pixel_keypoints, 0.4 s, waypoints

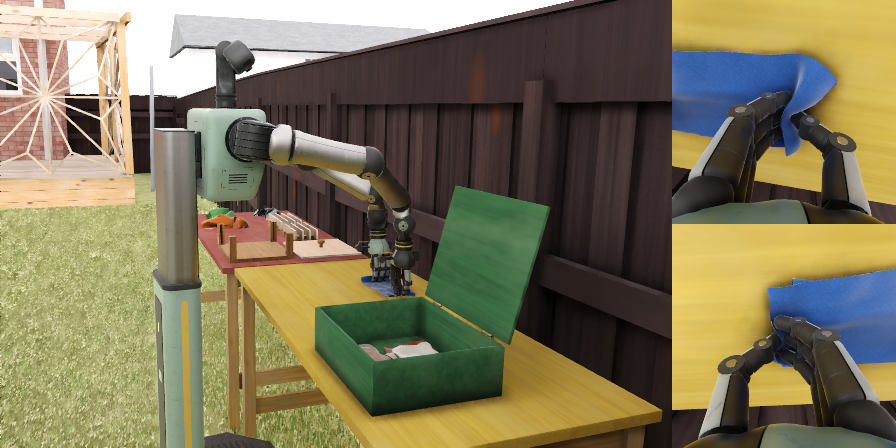R 230 229 2187, -1 98 20, -37 -19 91, 0, tips 0 -11 145, 23 -1 146, 0 7 149, -23 0 147. L 160 198 2353, 2 100 8, -37 -6 93, 3, tips 0 16 145, 23 -1 147, 0 -5 148, -23 -2 147. Base. Camera 634, 1 -98 -18

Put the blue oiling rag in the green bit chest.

R566548500567600496563596501t500508496i500498499m500488495r500496498 L541531501540578500542578504t500493497i500505498m500509497r500506498
